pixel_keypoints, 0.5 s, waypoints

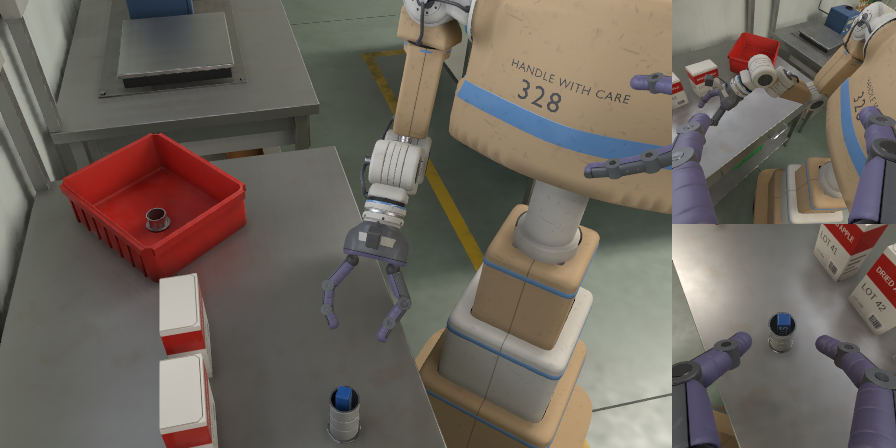R 32 144 845, -23 97 -5, -96 -21 20, 56, tips 0 -36 146, 0 36 146. L 317 -110 658, -69 -10 71, 54 -73 42, 126, tips 0 75 146, 0 -74 147. Camera 860, 0 -73 -68

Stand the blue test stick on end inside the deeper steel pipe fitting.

done
